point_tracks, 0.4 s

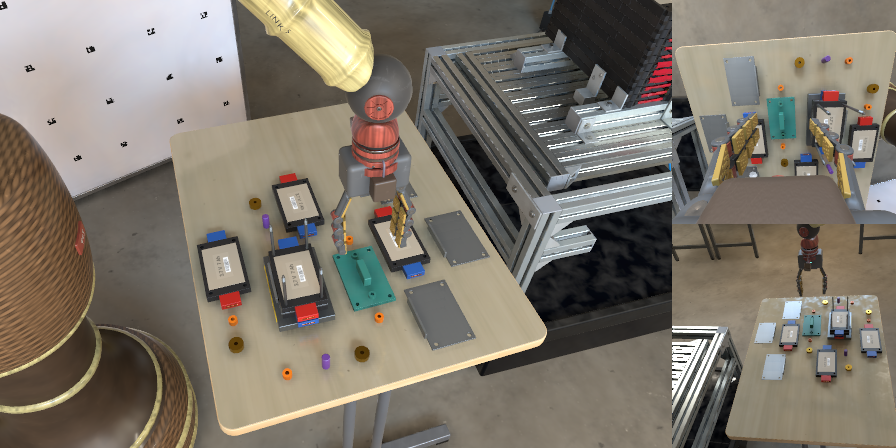R 55 21 883, 1 67 74, -96 21 -18, 83. Camera 1538, 1 -67 -74
0: (372.3, 181.5, 0.794)
1: (399.5, 229.6, 0.892)
2: (338.3, 243.5, 0.874)

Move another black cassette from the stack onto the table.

0: (313.0, 161.6, 0.825)
1: (349.4, 209.7, 0.924)
2: (280.1, 223.7, 0.903)
